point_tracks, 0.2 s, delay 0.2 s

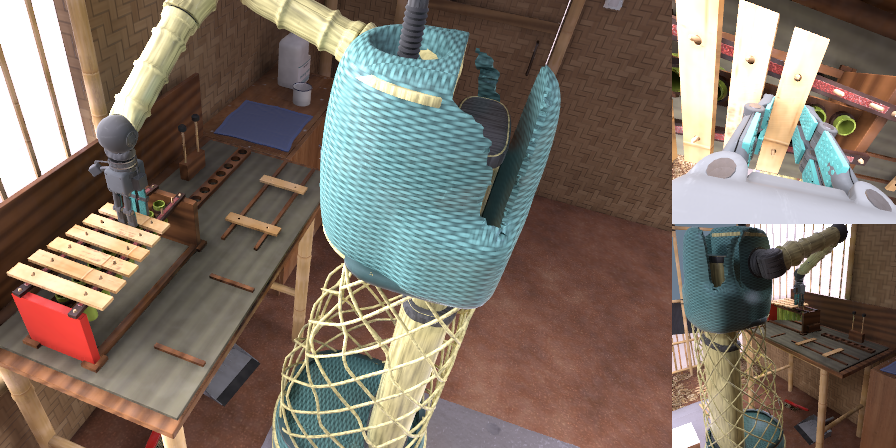R -518 -29 1314, -10 76 64, 34 -58 74, 35. Base. Camera 1084, 10 -76 -64
0: (124.6, 173.3, 1.237)
1: (125.3, 218.0, 1.293)
2: (139.1, 205.8, 1.334)
base: (0.000, 0.000, 0.000)

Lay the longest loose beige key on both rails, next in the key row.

0: (124.8, 174.1, 1.239)
1: (124.1, 220.0, 1.291)
2: (140.4, 205.5, 1.340)
